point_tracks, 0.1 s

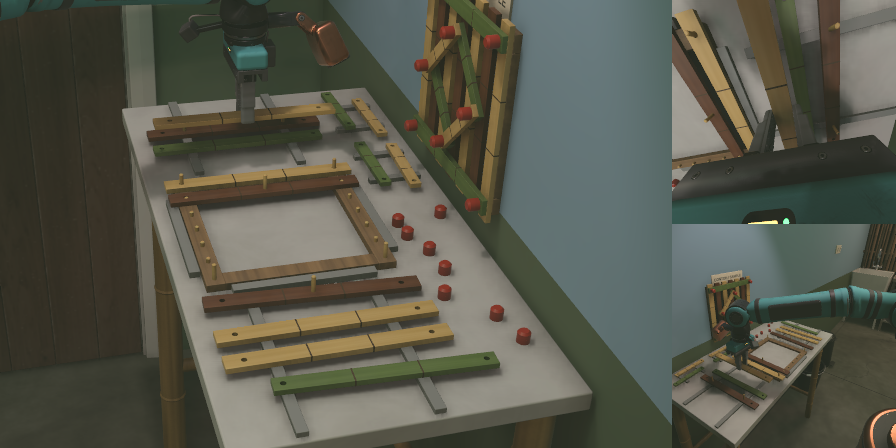R -143 -178 1767, -4 85 52, -28 -51 81, 25. Camera 853, 4 -85 -52
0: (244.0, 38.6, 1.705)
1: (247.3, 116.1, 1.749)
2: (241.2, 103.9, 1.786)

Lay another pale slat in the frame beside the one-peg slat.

0: (254.4, 55.6, 1.650)
1: (255.8, 131.7, 1.704)
2: (252.9, 125.9, 1.720)
